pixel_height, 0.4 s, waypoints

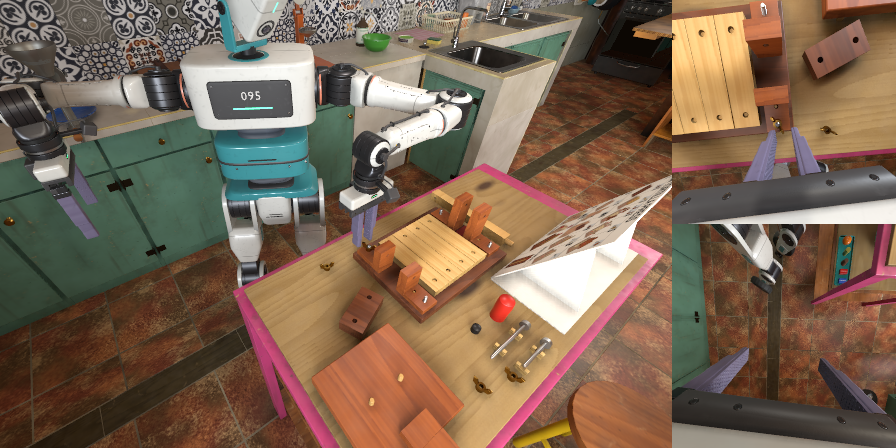R -577 503 570, 0 100 0, 50 0 -87, 128. L 76 590 587, 0 100 0, -78 0 -63, 28. Base. Camera 678, 1 68 73, 100 -1 0

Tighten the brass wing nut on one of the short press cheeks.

R090214175499499499500 L361237087500404500500 B500500500
